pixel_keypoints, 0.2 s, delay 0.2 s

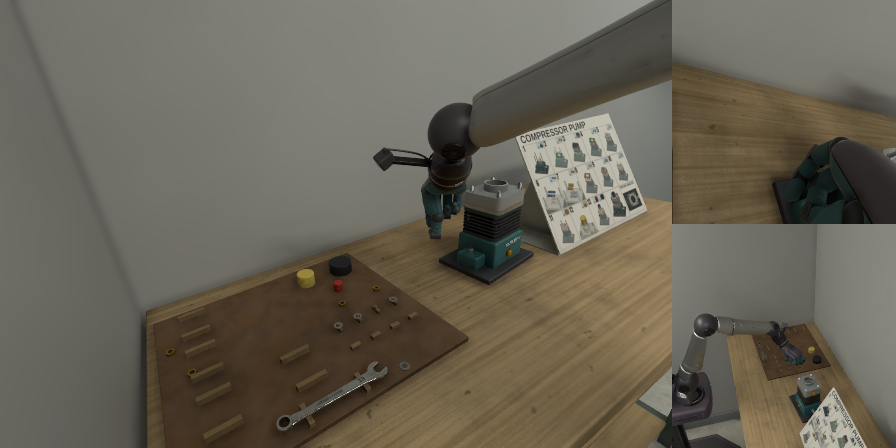R 187 17 636, 9 91 40, 15 -40 90, 16, tips 17 24 107, 17 68 108, 6 43 74, -10 40 66, -21 39 60. Base. Camera 417, -9 -91 -40

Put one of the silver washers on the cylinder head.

R559470456557565467563554453t500505499i500495499m500500499r500500499l500500499 B500500500
